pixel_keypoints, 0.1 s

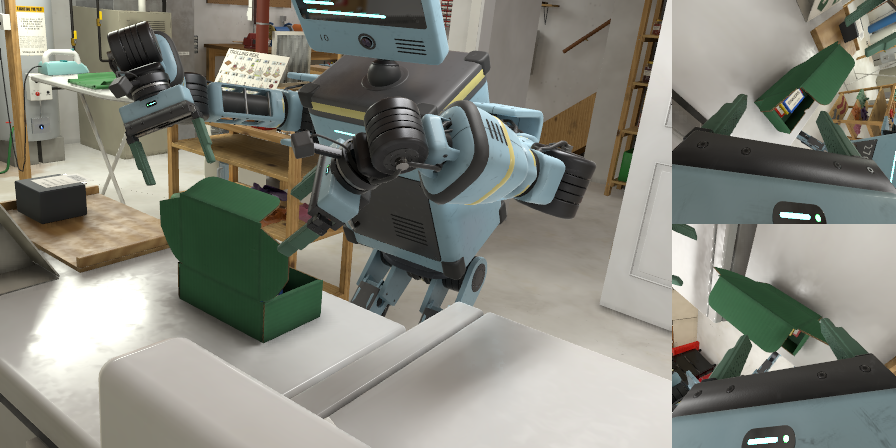R -258 -94 1053, 34 94 1, -94 34 9, 97. L -58 -8 898, -62 47 63, 12 -73 67, 98. Base. Camera 517, 7 -94 -33

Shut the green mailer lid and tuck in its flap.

R309320501367401496307441513 L499412502451440500449536506
